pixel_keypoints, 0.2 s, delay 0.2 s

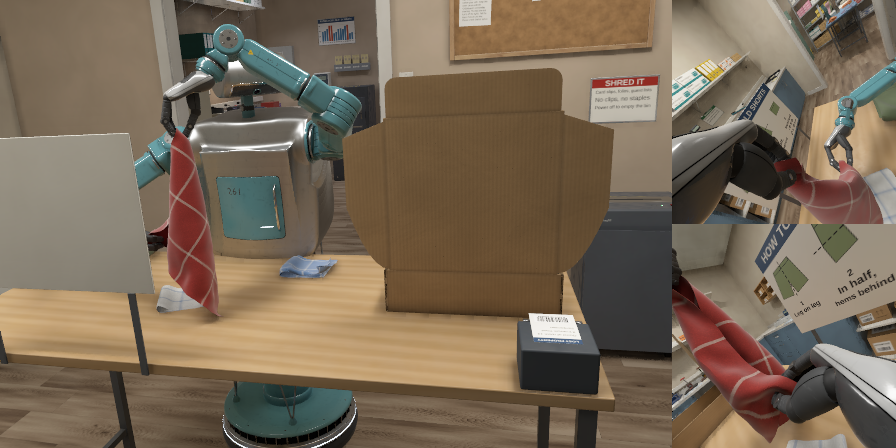R -420 38 1337, 98 13 16, 12 27 -96, 0, tips 16 43 122, 21 57 124, 4 55 124. L -338 -199 1247, -2 97 24, 89 -9 44, 0, tips 16 -43 122, 21 -57 124, 4 -57 124. Base. Camera 536, -7 -96 -27

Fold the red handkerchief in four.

R267506508320515506316520501t500502499i500499499m500500500 L346283500355366502343367499t500497499i500503499m500500500
